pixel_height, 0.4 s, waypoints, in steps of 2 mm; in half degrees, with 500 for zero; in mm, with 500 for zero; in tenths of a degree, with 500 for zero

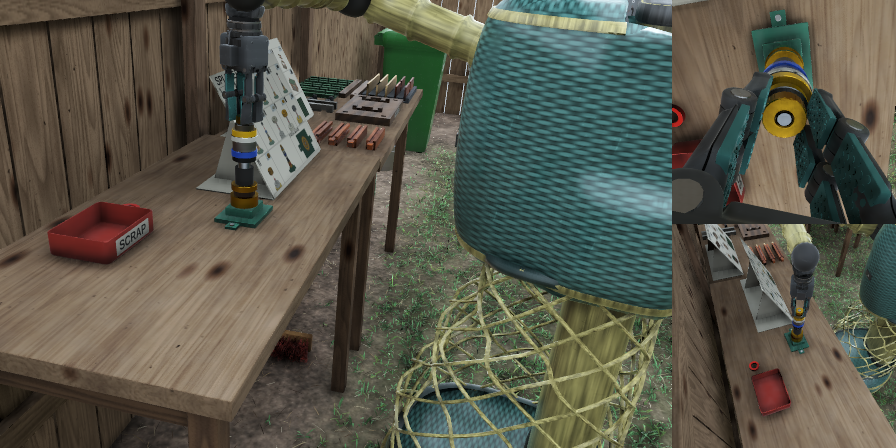R -165 281 1169, 0 100 0, 78 0 -62, 30. Base. Camera 1304, 2 40 92, 100 -6 0

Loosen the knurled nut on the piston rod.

R243112510500496500512 B500500500
